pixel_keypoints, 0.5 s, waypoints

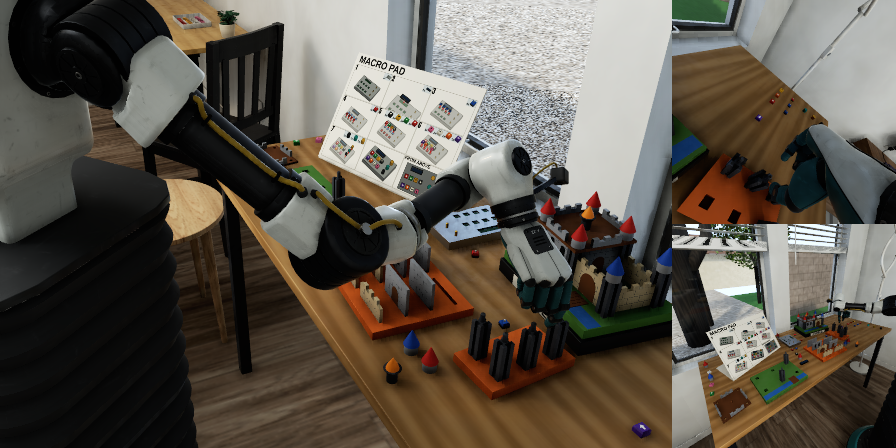R 305 130 966, 0 87 49, 45 44 -78, 20, tips 15 22 124, 15 72 125, 6 43 74, -10 41 66, -22 39 60. Base. Camera 728, 0 -87 -50

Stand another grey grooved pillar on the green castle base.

R706572536685656532701676536t500499500i500499500m500500500r500500499l500500500 B500500500
